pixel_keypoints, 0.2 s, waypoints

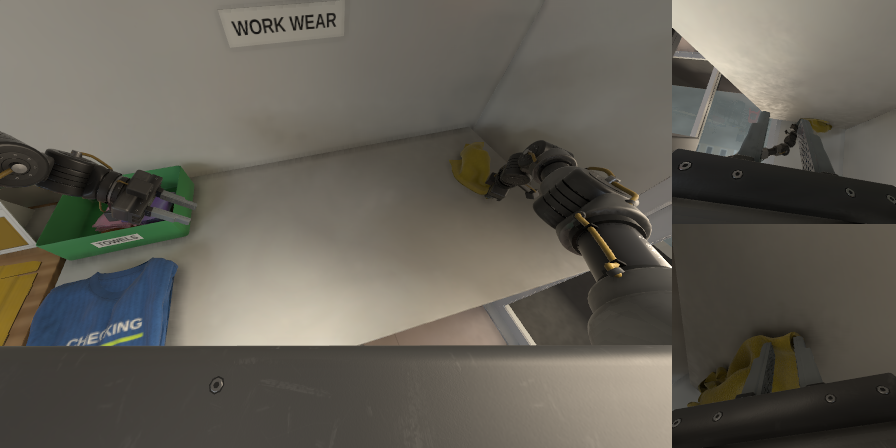R 591 -123 854, 25 18 95, -49 87 -4, 24. L -361 -28 545, 79 34 51, 0 -83 56, 34. Base. Head 0 56. Camera 668, 0 -56 -83

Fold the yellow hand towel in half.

R667434501654446500650456501 L290451501 B500500500
